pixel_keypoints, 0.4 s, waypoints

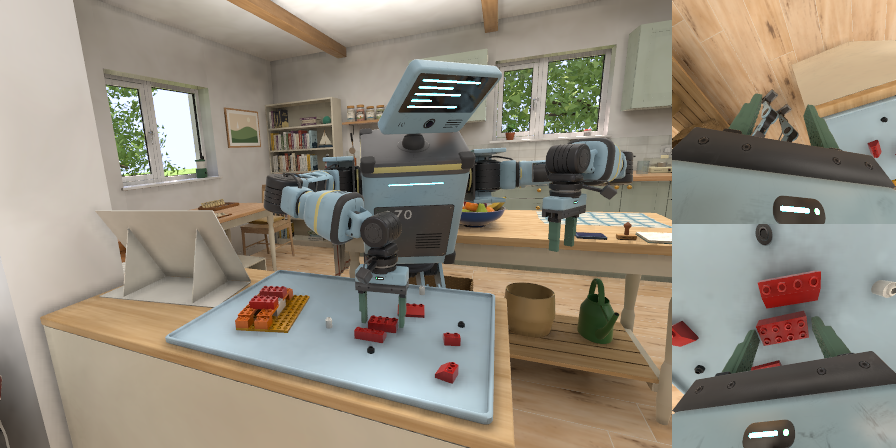R 106 215 788, 5 98 21, -94 -3 33, 74. L 562 49 866, 6 98 20, -85 15 -50, 60. Base. Camera 407, -5 -98 -21

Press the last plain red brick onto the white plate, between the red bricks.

R544566500555643510536639489 L726457500 B500500500
